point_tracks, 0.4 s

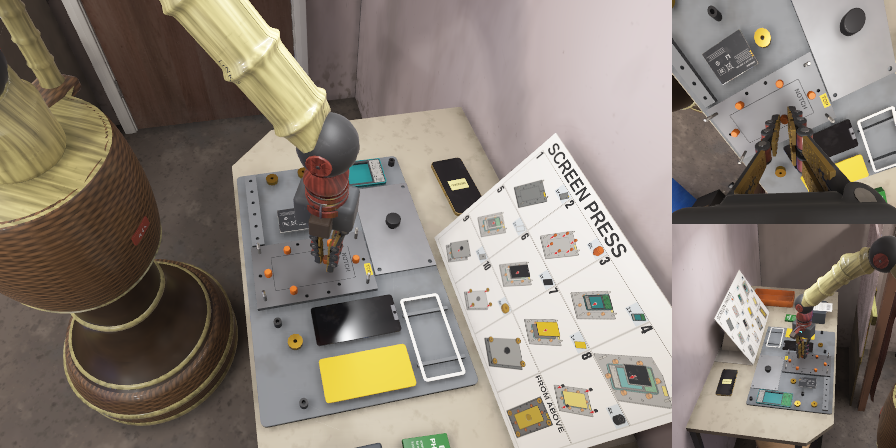R -18 56 826, -3 57 82, 97 21 -12, 12. Base. Camera 779, 2 -58 -82
0: (325.6, 215.0, 0.728)
1: (316.4, 252.4, 0.828)
2: (333.7, 256.3, 0.825)
base: (0.000, 0.000, 0.000)

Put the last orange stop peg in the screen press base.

0: (340.1, 236.9, 0.724)
1: (331.0, 272.7, 0.824)
2: (345.6, 276.0, 0.820)
